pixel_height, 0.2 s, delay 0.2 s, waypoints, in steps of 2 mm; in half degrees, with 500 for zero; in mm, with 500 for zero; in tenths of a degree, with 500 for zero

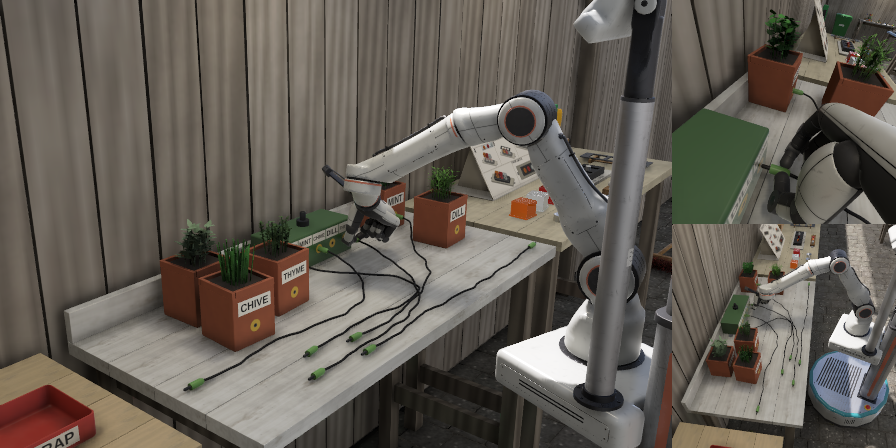R 54 688 1844, -32 91 27, 65 0 76, 0, tips 26 50 154, 26 79 157, 9 64 89, -15 61 80, -31 59 73. Base. Camera 1573, 0 33 95, 100 0 0

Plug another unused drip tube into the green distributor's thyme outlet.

R353241443500499499500t501505498i500495498m501499500r500500501l501500500 B500500500
